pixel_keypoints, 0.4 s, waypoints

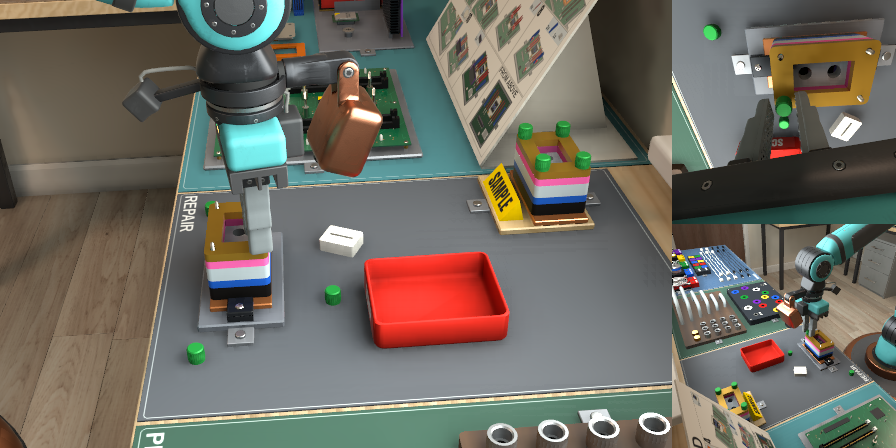R -71 6 769, 3 84 55, -23 -53 82, 22. Camera 506, -3 -84 -55

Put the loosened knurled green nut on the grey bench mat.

R409330500403523507439495493
